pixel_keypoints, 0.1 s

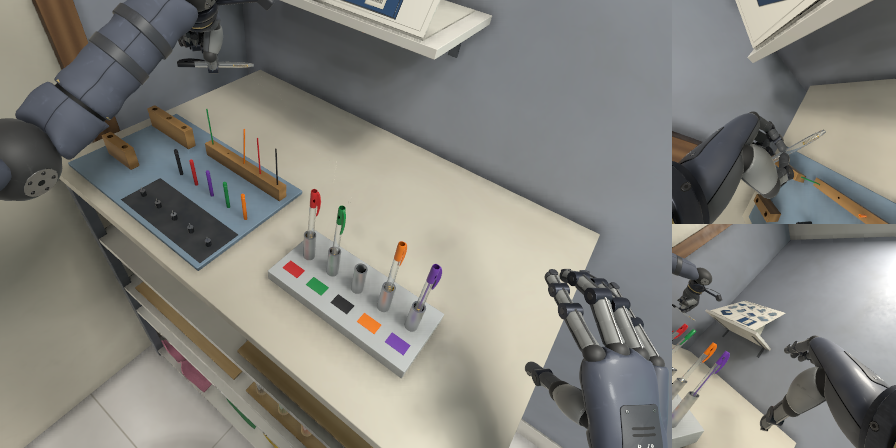R 227 112 432, -9 -37 92, 5 -93 -37, 96, tips 15 -12 123, 21 106 124, 4 106 125, -13 107 122, -28 104 102. L -225 -287 737, -14 59 80, 23 80 -55, 0, tips 18 -37 106, 19 -53 108, 7 -45 64, -10 -42 57, -21 -41 52. Base. Camera 553, 8 -68 -72

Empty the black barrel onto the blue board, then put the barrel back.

R794789500t500500500i500500500m500500500r500500500l500500500 L358164531372267527370259526t500497499i501504498m500500501r500500500l500501500 B500500500
